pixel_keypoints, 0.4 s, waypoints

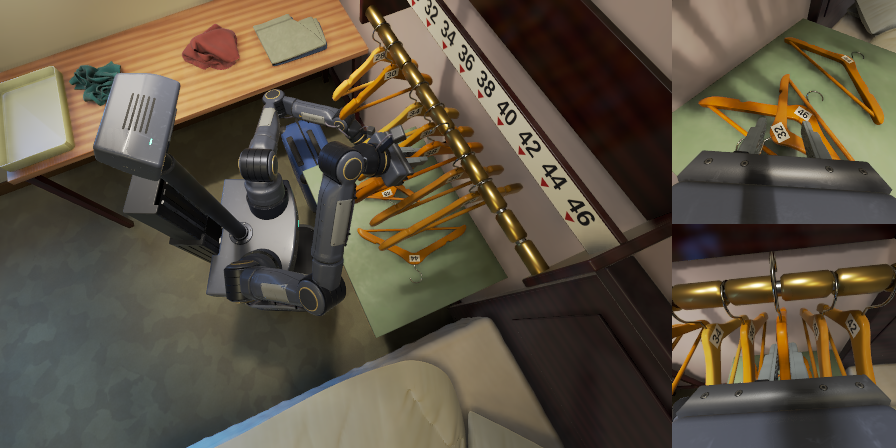R 190 -155 724, 81 -17 56, 40 87 -31, 14. L 174 -248 1266, 65 63 43, -59 77 -23, 50. Base. Camera 1966, -4 -32 -95

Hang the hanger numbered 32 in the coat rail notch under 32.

R556399527590390521595399527 L544396498551436519561417517 B500501500
